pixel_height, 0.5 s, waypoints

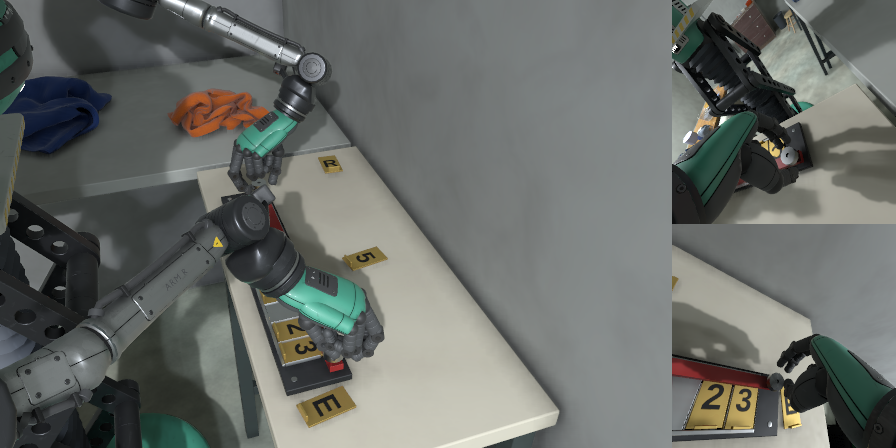R -1 562 540, 2 100 0, 100 -2 -1, 12, tips 3 45 117, 24 72 125, 7 71 125, -10 41 62, -21 39 58. L -139 565 947, -2 100 -1, 88 3 47, 35, tips 15 -21 124, 23 -72 125, 6 -71 125, -10 -41 63, -22 -39 57. Camera 608, 0 57 82, 100 0 0

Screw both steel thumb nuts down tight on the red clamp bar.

R329345042501495502552t528448505i500500500m500501500r500500503l500500502 L258180042500495499501t501501500i500499500m500499500r500501503l501500502
